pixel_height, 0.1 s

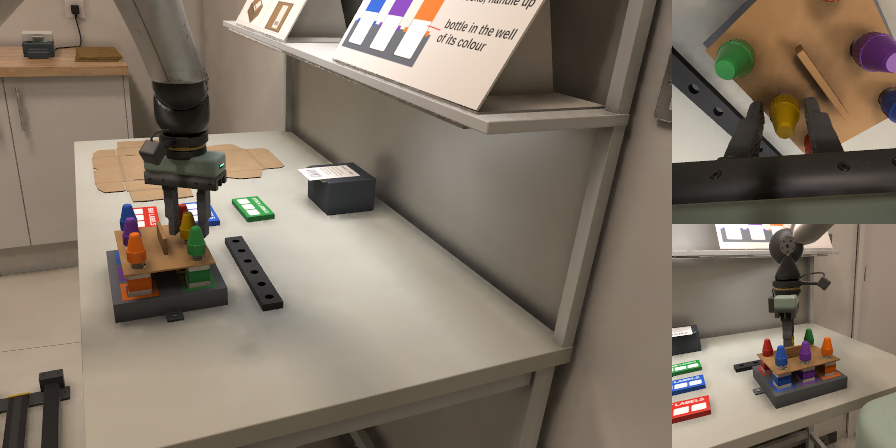R -211 370 836, 0 100 0, -99 0 17, 36. Base. Camera 465, 2 39 92, 100 -5 0

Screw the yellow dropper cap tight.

R188227094500500500485 B500500500
